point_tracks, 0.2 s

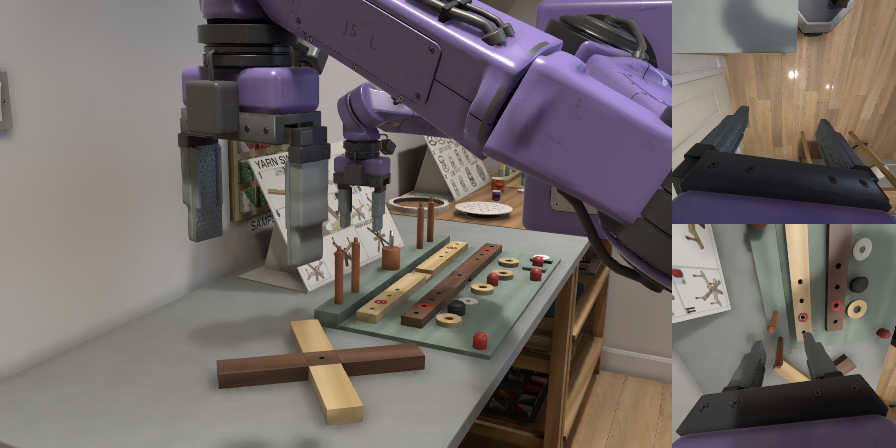R 47 -4 1323, 0 97 24, 91 11 -41, 54. L -63 8 533, -1 97 24, 78 15 -60, 94. Base. Camera 490, 0 -97 -24
0: (361.2, 157.3, 1.294)
1: (342.4, 219.1, 1.338)
2: (378.7, 223.2, 1.308)
10: (247.8, 70.0, 0.504)
11: (309.2, 246.6, 0.498)
12: (200.6, 221.9, 0.567)
base: (0.000, 0.000, 0.000)

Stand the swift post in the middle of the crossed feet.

0: (375.3, 155.7, 1.367)
1: (355.7, 215.3, 1.403)
2: (392.7, 217.2, 1.390)
10: (247.5, 70.2, 0.504)
11: (309.0, 246.8, 0.498)
12: (200.4, 222.1, 0.567)
